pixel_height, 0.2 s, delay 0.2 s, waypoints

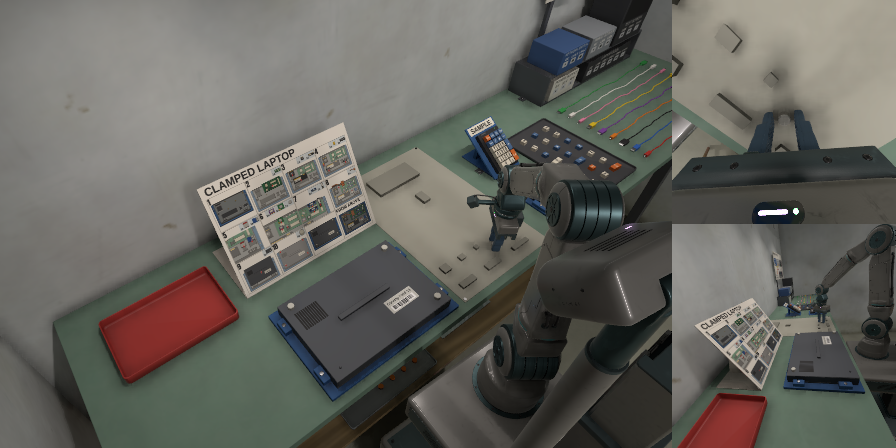R 410 971 834, 0 100 0, 5 0 100, 25. Base. Camera 986, -1 73 68, 100 2 0

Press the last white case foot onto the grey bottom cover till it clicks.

R494241015500501500475 B500500501
